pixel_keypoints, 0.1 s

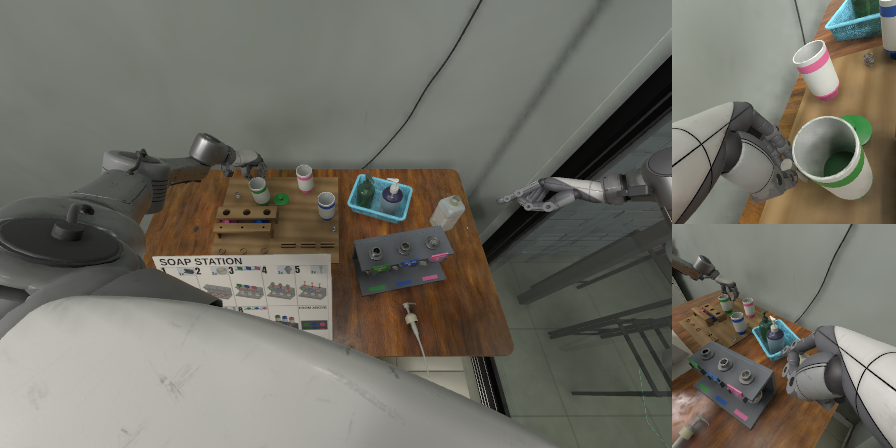R 453 -15 651, -48 70 53, -43 -71 56, 0, tips 27 85 103, 30 114 134, 5 43 70, -11 40 63. L -296 -171 1016, 0 53 85, -73 58 -36, 8, tips 17 -39 133, 26 -64 135, 7 -61 135, -11 -43 68. Base. Head 22 58. Camera 847, 0 -53 -85

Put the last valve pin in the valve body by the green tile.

R732431500t500500499i500504498m500500500r500500501 L409384468417424473420420469t501486495i498510497m499508496r500500498
